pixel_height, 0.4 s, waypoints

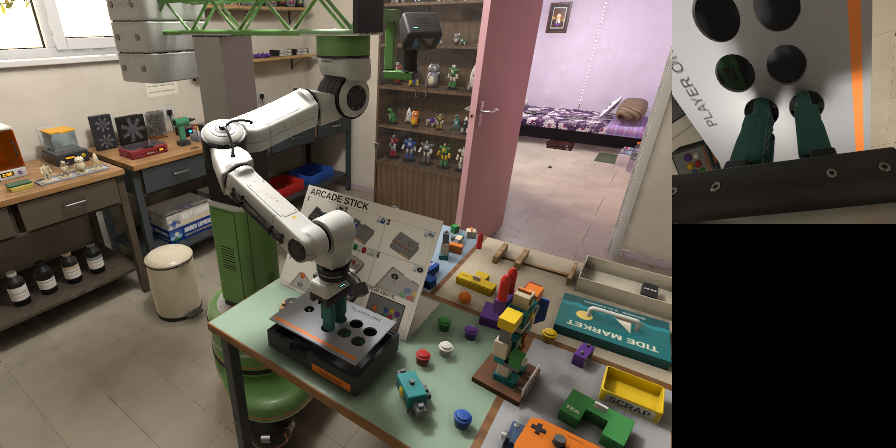R -10 596 737, 0 100 0, -66 0 -75, 24. Base. Camera 686, 0 43 90, 100 1 0

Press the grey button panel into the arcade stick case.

R334330063500500500476
